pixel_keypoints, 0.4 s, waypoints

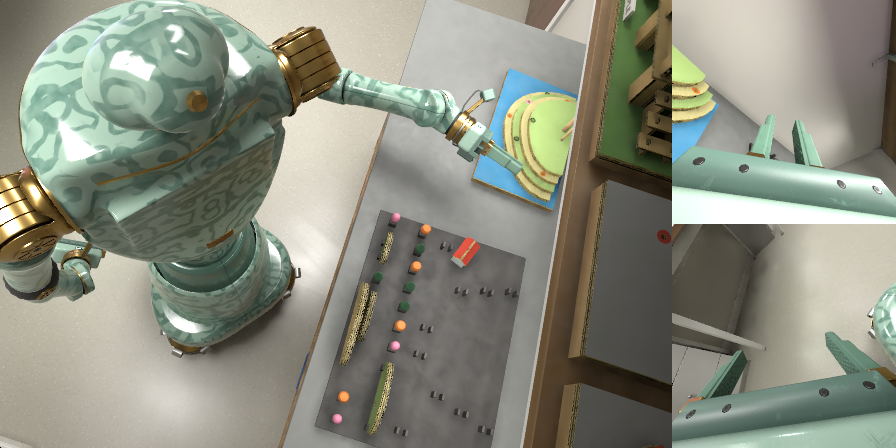R -698 20 1435, -33 -58 74, 83 20 53, 110. L 369 -118 1091, 79 60 -12, -34 28 -90, 25. Base. Camera 1945, 11 -34 -93

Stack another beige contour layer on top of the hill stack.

R242551500 L627391461660465452673452447 B500500500
